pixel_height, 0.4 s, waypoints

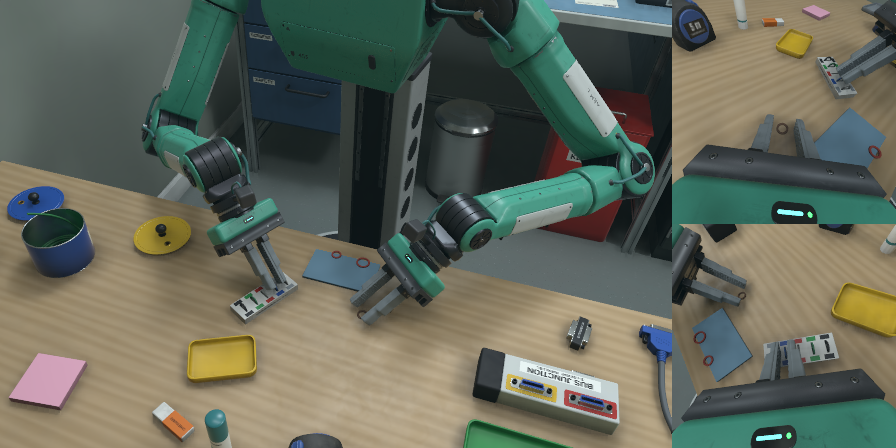R -91 706 649, 46 75 -48, -73 0 -69, 11. L 57 724 606, -74 58 -35, -42 2 91, 31. Camera 740, 1 67 74, 100 -2 0

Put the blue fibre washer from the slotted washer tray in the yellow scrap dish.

R272279032500500500489 L364307014500500500484
